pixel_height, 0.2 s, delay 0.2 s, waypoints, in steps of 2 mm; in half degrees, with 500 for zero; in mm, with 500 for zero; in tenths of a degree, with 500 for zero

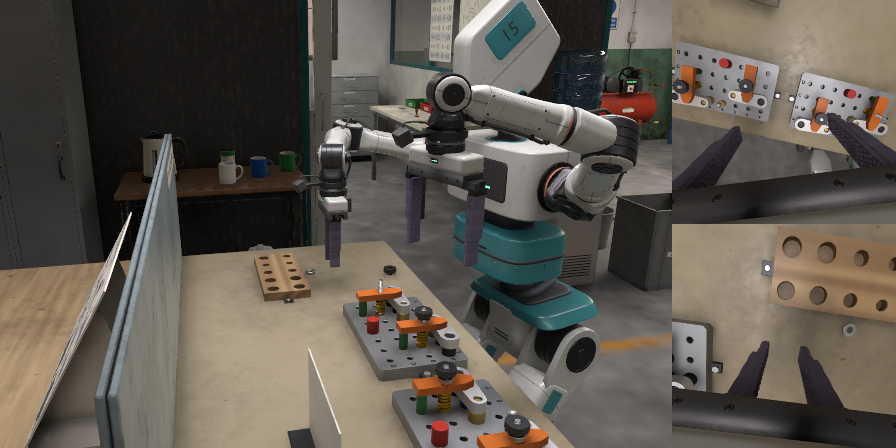R -11 542 1428, 0 100 -1, -22 1 98, 44. L 178 350 981, 0 100 0, -57 0 83, 128. Base. Camera 1476, 0 30 95, 100 0 0

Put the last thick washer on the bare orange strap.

R312257451501501500500 L439245563500500500500 B500500500
